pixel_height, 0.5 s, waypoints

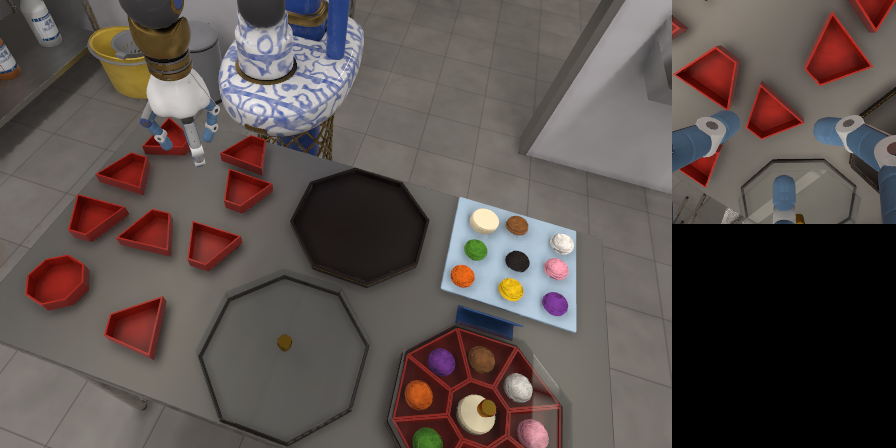R -208 530 509, -1 100 -2, 100 1 -8, 57, tips 0 -44 147, 28 16 147, -28 17 147. Base. Camera 757, 6 83 56, 100 -7 0

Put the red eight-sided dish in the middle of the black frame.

R153179186498488500470t500520500i488493499m512493499 B500500500
